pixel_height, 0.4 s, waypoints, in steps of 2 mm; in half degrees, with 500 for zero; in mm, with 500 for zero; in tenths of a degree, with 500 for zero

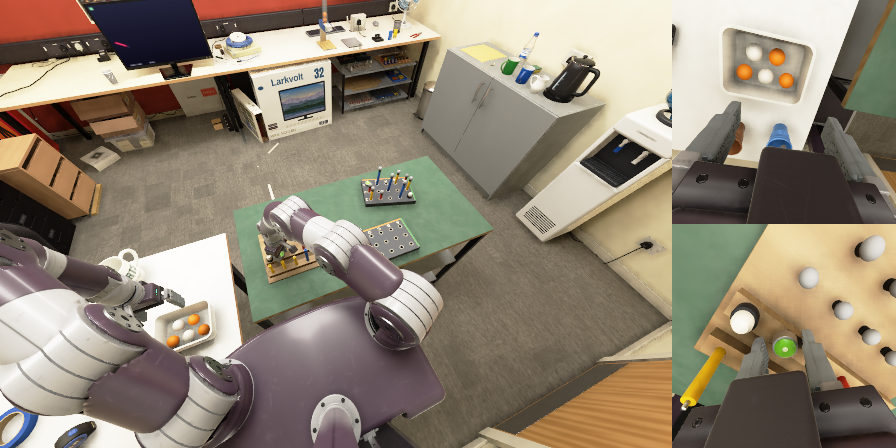R -232 896 437, 0 100 0, 32 0 95, 40. L -513 709 168, 0 100 0, 92 0 38, 94. Base. Camera 1699, 0 83 55, 100 0 0

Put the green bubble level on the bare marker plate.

R280254402500500500460 L161308495 B500500500
